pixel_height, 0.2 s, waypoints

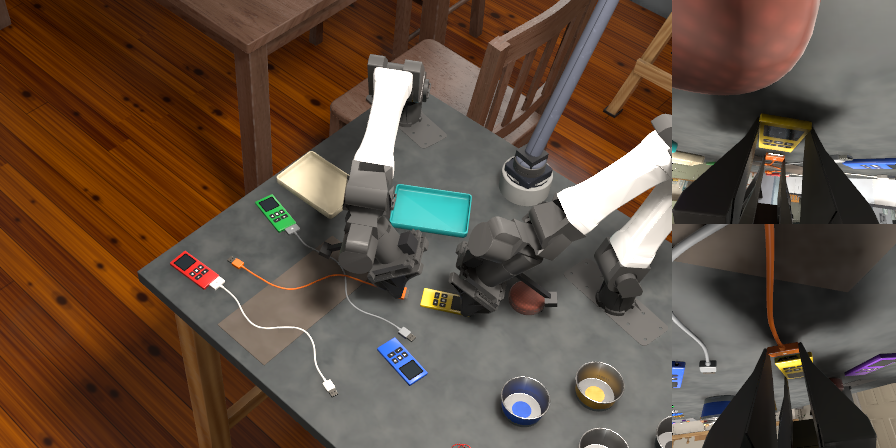R 134 1372 1043, 56 81 -14, 24 0 97, 25. L 262 1378 1015, -58 80 15, -26 -1 -96, 39. Camera 1392, 1 75 66, 100 -2 0

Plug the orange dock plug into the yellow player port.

R396287021500499500490 L468303014500500500490
